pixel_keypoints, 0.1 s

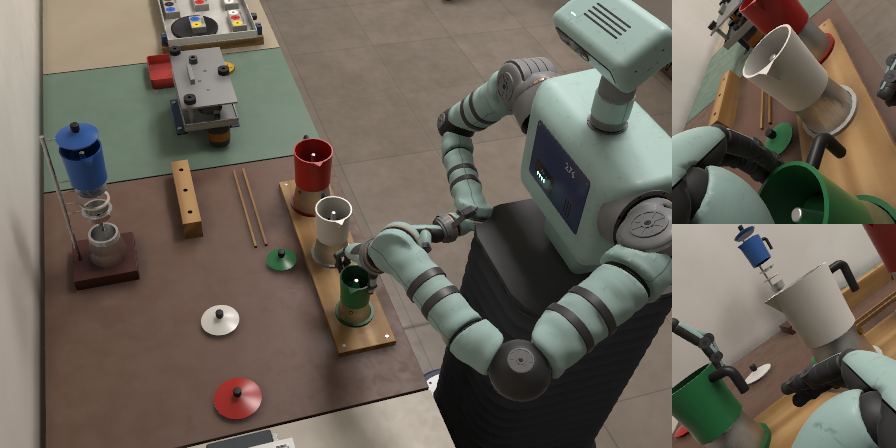R 139 74 1489, -42 75 -51, -91 -32 28, 80, tips 13 -7 104, 18 85 105, 3 86 105. L 42 106 1393, -4 71 70, 65 56 -52, 60, tips 14 -3 105, 18 -76 105, 3 -76 105. Base. Camera 1177, 4 -71 -70

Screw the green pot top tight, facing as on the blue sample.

R585488500586562501545541499t500499500i500500500m500500500 L525515499535598498506559500t500502500i500497500m500497500 B500500500
